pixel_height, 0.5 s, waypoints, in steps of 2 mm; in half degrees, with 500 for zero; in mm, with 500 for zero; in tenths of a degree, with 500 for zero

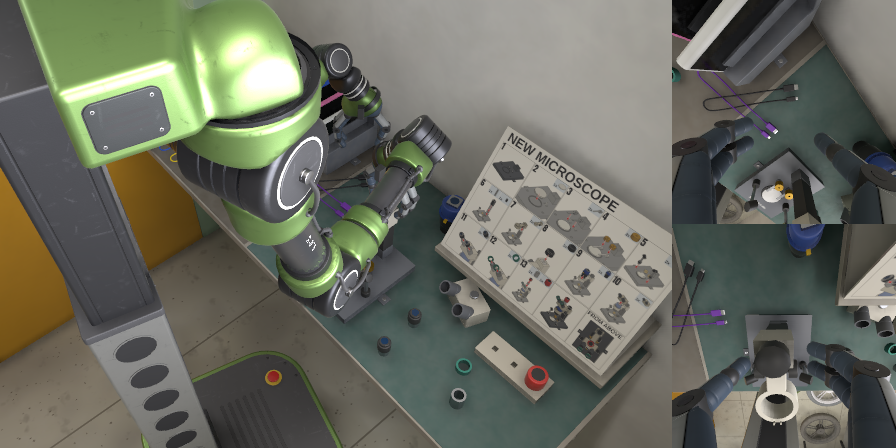R 109 1064 915, 1 100 0, 72 -1 -70, 61, tips 0 -46 145, 12 33 147, -12 33 146. L 54 1096 1136, 0 100 0, 100 0 -9, 66, tips 0 42 145, 12 -41 147, -12 -41 147. Base. Camera 1991, 0 78 63, 100 0 0

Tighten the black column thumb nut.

R385198463500424500470t500521498i500486498m500486498 L360139448500500500501t500500500i500499500m500500500 B500500500
